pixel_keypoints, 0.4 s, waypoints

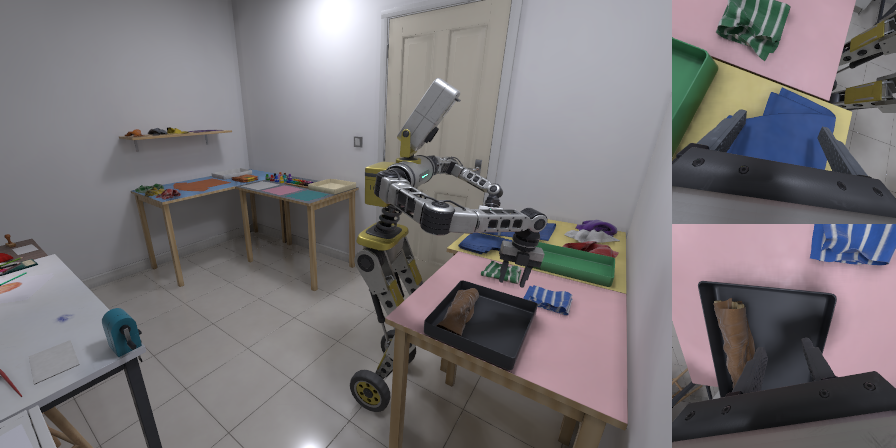R 561 180 1044, -7 92 38, 93 20 -31, 49. L 720 37 1565, -27 95 -15, -85 -17 50, 100. Base. Camera 1429, -2 -94 -34

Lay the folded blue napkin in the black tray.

R685533500 L653475500 B508500510
